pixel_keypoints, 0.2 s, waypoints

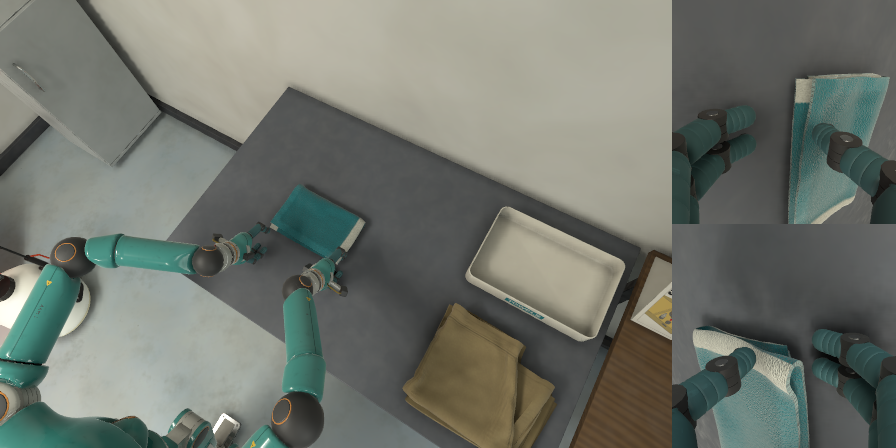R 9 110 1193, 42 -18 89, -37 86 35, 40, tips 0 -29 145, 12 28 147, -12 28 147. L -208 45 1222, 40 -18 90, 36 -87 -34, 40, tips 0 29 146, 12 -28 146, -12 -28 147. Base. Camera 1170, -10 -39 -92

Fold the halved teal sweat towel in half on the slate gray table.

R485571502509538500500568503t500500500i500500500m500500500 L401537500430506498423537501t500500500i500500500m500500500 B500500500
